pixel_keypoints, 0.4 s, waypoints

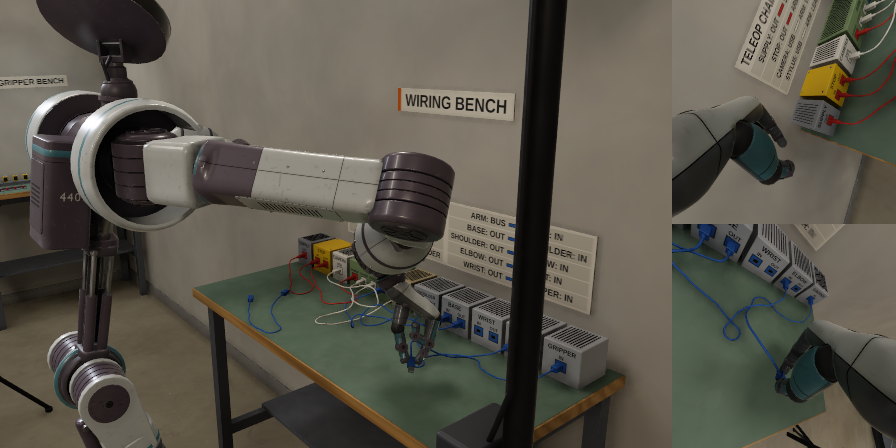R 169 294 1374, -13 99 -5, 99 14 10, 1, tips 22 44 153, 24 75 155, 9 56 79. L -207 -60 2227, 0 79 61, -100 3 -4, 14, tips 21 -34 153, 23 -83 155, 9 -54 93. Base. Camera 739, -2 -96 -27

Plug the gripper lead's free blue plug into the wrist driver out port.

R589602504588680517593677521t502513496i502488496m500500500 L440433500437474500448474500t500501500m500500500 B500500500
